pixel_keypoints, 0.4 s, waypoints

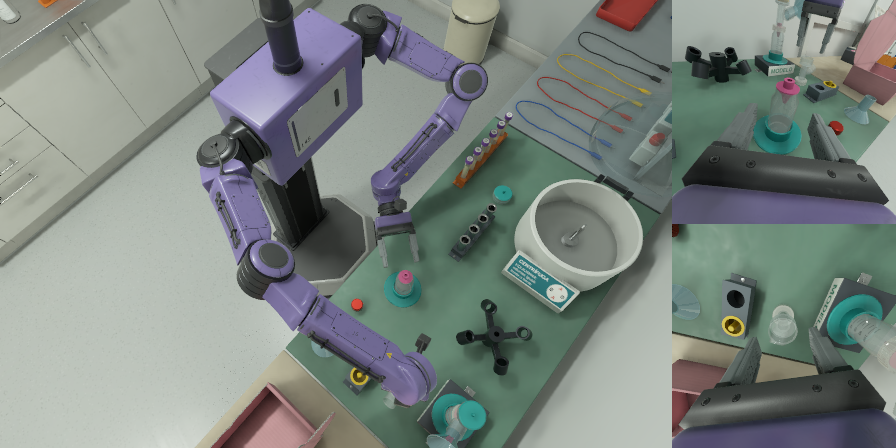R 152 371 1000, 7 42 91, 96 21 -17, 68. L 172 97 1169, 17 97 -19, -99 17 0, 72. Base. Camera 1202, -7 -42 -91

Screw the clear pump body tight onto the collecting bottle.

R567736539546734535582750536 L559519494550589495584580495 B500500500
